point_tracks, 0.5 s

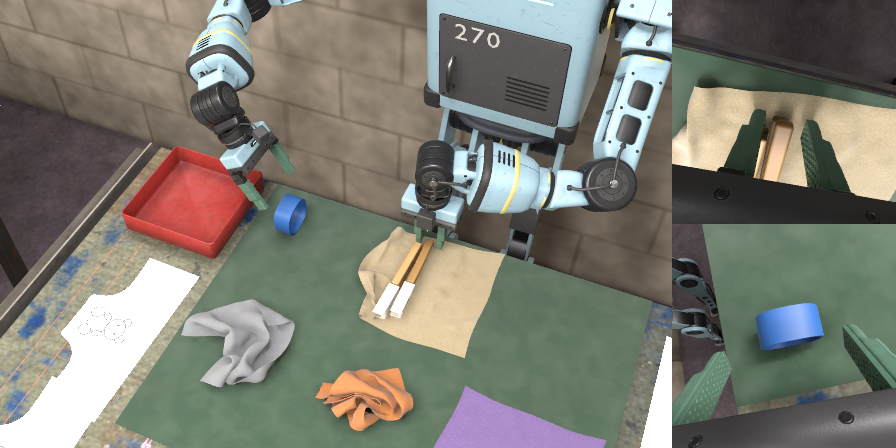R -122 -77 1662, 51 72 47, -45 69 -57, 100. L 189 30 1659, 4 65 76, 91 29 -30, 33. Base. Camera 2158, -3 -66 -75
0: (240.4, 138.7, 1.605)
1: (288.5, 165.4, 1.696)
2: (259.0, 205.0, 1.627)
10: (432.0, 197.6, 1.569)
11: (441.7, 242.1, 1.651)
12: (416.8, 234.3, 1.667)
base: (0.000, 0.000, 0.000)

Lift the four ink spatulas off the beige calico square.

0: (240.4, 138.7, 1.606)
1: (288.5, 165.4, 1.696)
2: (258.9, 205.0, 1.628)
10: (430.3, 196.5, 1.569)
11: (444.2, 242.3, 1.650)
12: (411.1, 232.0, 1.671)
